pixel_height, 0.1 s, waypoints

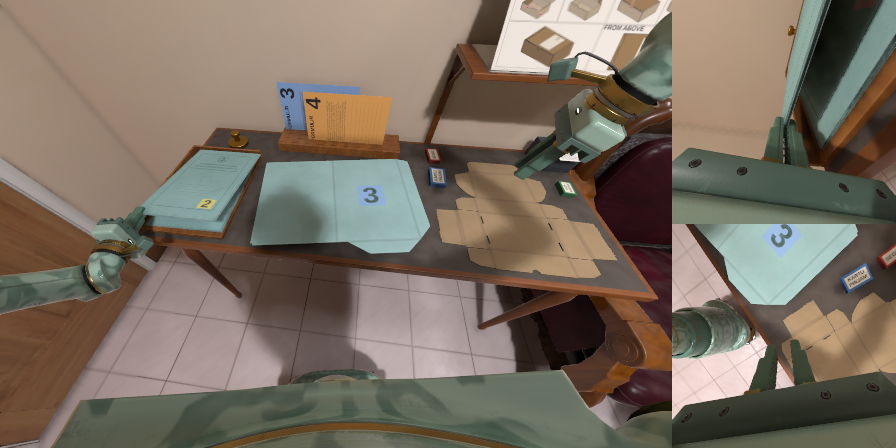R 356 282 333, -23 96 12, 47 0 89, 19. L -549 493 392, -11 12 99, 0 99 -12, 4. Base. Head -3 54. Camera 572, 0 81 58, 100 0 0

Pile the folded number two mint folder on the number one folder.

R524167290500500501500 L137212078500499500496 B500500500 E499499
